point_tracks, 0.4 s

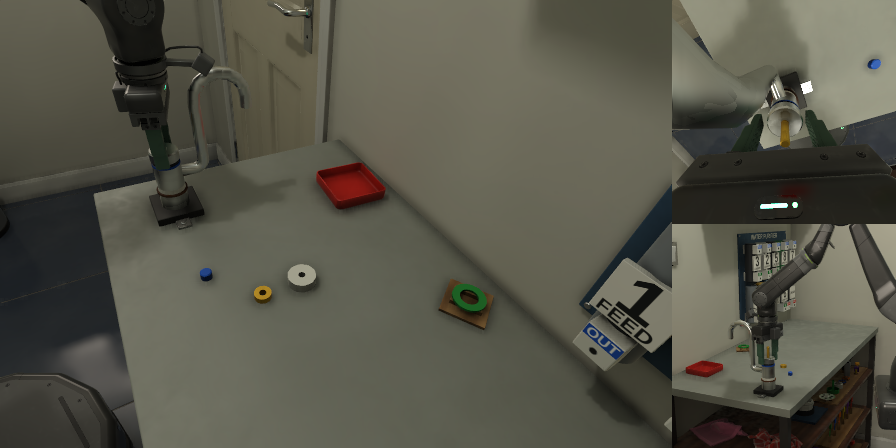R -287 -122 652, -7 75 66, 26 65 -71, 58. Base. Camera 481, 7 -75 -66
0: (144.2, 78.1, 0.573)
1: (163.3, 138.0, 0.680)
2: (160.6, 162.4, 0.624)
base: (0.000, 0.000, 0.000)

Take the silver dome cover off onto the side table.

0: (144.0, 77.9, 0.573)
1: (162.7, 141.4, 0.671)
2: (160.8, 158.4, 0.632)
